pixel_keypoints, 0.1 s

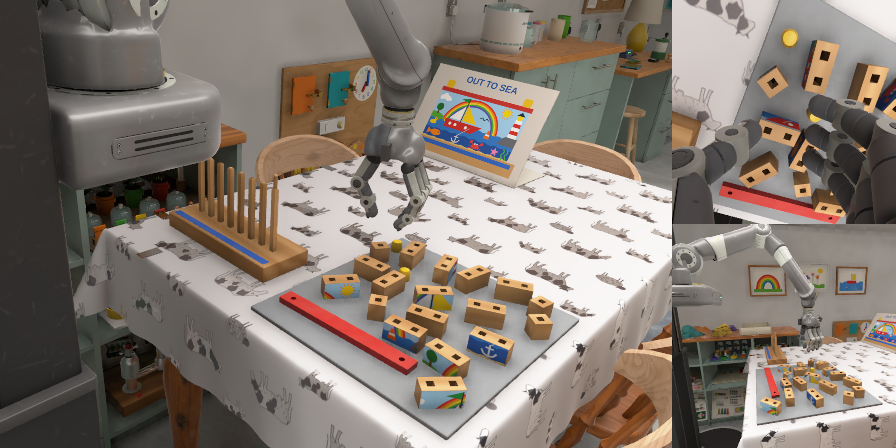R 102 -26 1189, -6 91 42, 93 20 -31, 41, tips 0 -34 176, 30 31 178, 0 31 178, -30 31 178. Base. Camera 612, 8 -90 -43

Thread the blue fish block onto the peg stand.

R558415460537498468568513455t500500500i500500500m500500500r500500500
